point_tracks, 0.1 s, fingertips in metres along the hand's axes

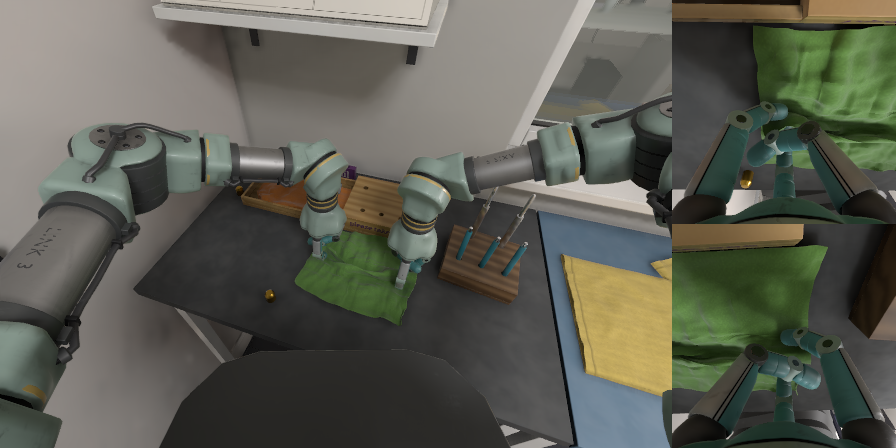R 147 100 649, 0 68 73, 63 57 -53, 28, tips 0 28 102, 4 2 144, -28 16 151. L -26 59 692, 0 67 74, 98 -15 14, 14, tips 0 -28 101, 5 -1 145, -10 -5 147. Base. Head -1 47. Camera 565, 0 -68 -74
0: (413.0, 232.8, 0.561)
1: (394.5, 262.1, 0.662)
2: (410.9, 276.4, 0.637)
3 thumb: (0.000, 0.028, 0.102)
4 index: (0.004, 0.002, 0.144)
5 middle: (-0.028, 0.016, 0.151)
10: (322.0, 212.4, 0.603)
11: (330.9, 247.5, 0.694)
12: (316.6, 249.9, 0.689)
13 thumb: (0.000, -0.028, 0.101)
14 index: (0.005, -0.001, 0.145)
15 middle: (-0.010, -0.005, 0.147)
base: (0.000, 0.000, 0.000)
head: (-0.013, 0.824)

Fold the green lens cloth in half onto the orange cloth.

0: (413.3, 232.8, 0.563)
1: (397.2, 263.2, 0.661)
2: (409.0, 273.5, 0.643)
5 middle: (-0.010, 0.006, 0.146)
10: (322.1, 212.3, 0.604)
11: (328.1, 247.9, 0.694)
12: (319.6, 249.3, 0.691)
14 index: (0.004, -0.002, 0.144)
15 middle: (-0.004, -0.002, 0.144)
